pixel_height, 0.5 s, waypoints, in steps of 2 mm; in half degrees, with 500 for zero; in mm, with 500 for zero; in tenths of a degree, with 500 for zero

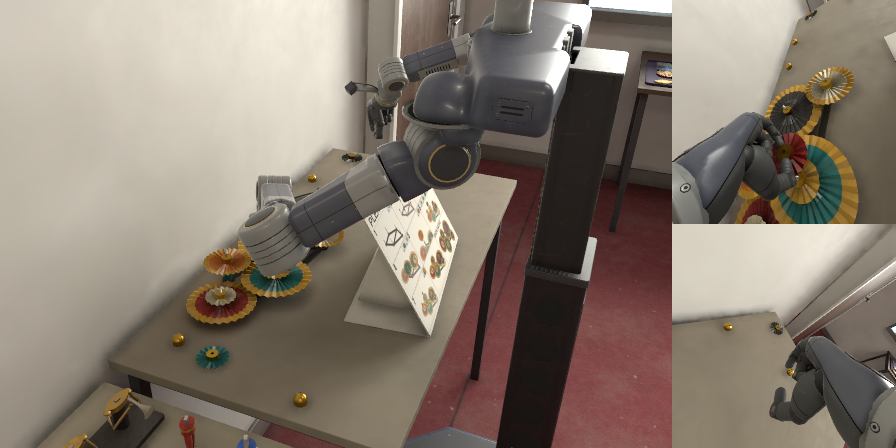R 109 733 1744, 0 100 0, -16 0 99, 19, tips 17 23 106, 17 71 108, 6 44 74, -10 40 66, -22 39 60. L -136 839 1327, 1 100 0, 25 0 -97, 10, tips 18 -30 106, 18 -64 108, 6 -46 63, -10 -43 56, -22 -42 51. Base. Camera 1735, 0 50 86, 100 0 0

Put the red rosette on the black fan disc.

R374134501500500500501t500500500i500500500m500500500r500500500l500500500 L272226442500487501490t500496498i501506497m500500500r500500500l500500500 B500500500
